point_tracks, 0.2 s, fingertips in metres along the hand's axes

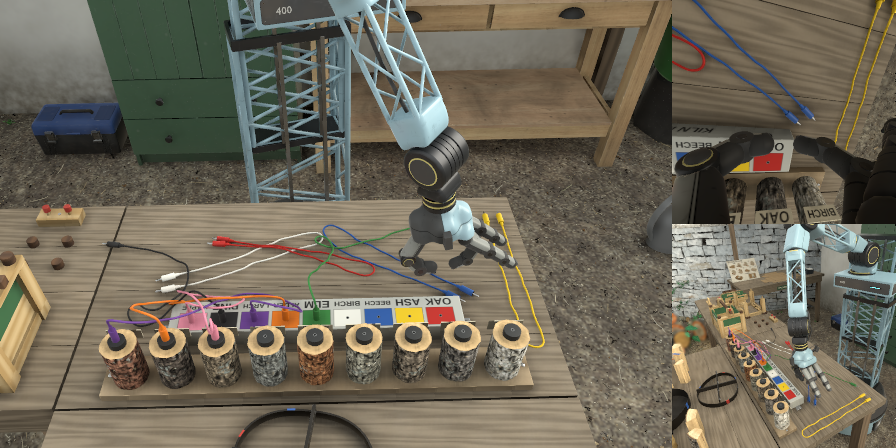R 212 86 1154, 17 71 69, 98 -19 -4, 22, tips 0 -24 158, 30 125 157, 0 21 160, -30 125 157. Camera 1751, -1 -73 -69
0: (439.6, 224.0, 1.072)
1: (431.7, 268.7, 1.155)
2: (452.8, 264.6, 1.154)
3 thumb: (0.000, -0.024, 0.158)
4 index: (0.030, 0.125, 0.157)
5 middle: (0.000, 0.021, 0.160)
6 ring: (-0.030, 0.125, 0.157)

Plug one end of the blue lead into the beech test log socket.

0: (455.9, 234.0, 1.088)
1: (447.5, 277.5, 1.172)
2: (468.5, 273.9, 1.169)
5 middle: (0.000, 0.022, 0.160)
